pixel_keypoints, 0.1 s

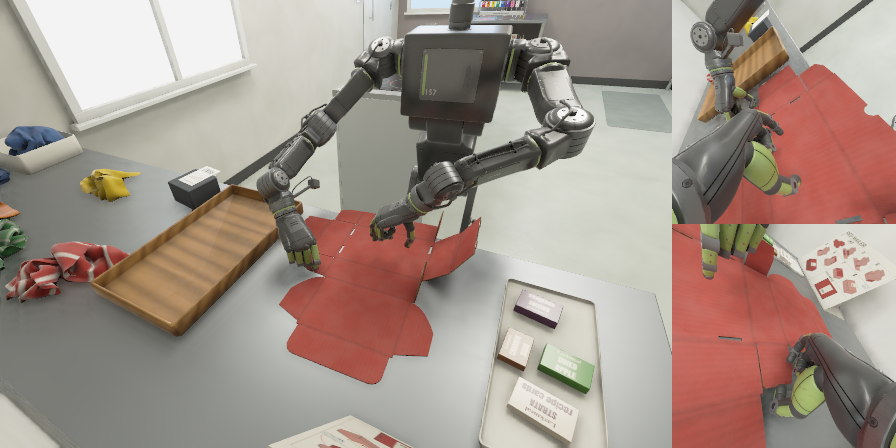R -70 102 856, 11 84 53, 50 42 -76, 22, tips 17 22 105, 17 74 107, 6 43 74, -10 40 66, -21 39 60. L 140 41 848, 6 79 61, 94 16 -30, 46, tips 13 -5 122, 15 -89 123, 6 -43 74, -10 -40 66, -21 -39 59. Base. Camera 1450, -6 -80 -60

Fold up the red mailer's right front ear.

R465503507468554510478569504t499495502i500501500m500500500r500500500l500500500 L555477519566538516539530518t502502502i500498502m500499500r500500500l500500500 B500500500
